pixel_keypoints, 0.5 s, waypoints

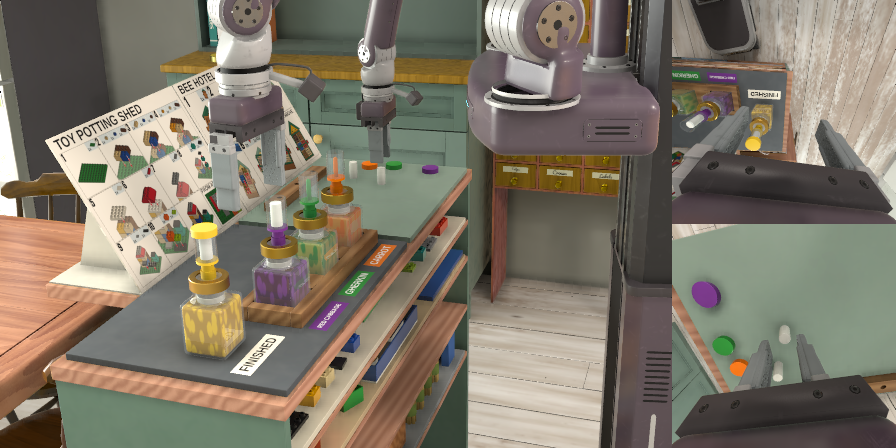R 95 -151 2044, 5 93 35, -36 35 -87, 36. L -106 -46 1192, 4 93 36, -48 33 -81, 94. Base. Camera 1534, -4 -93 -36

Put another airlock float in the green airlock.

R542329503 L409305500390465500440425500 B500500500
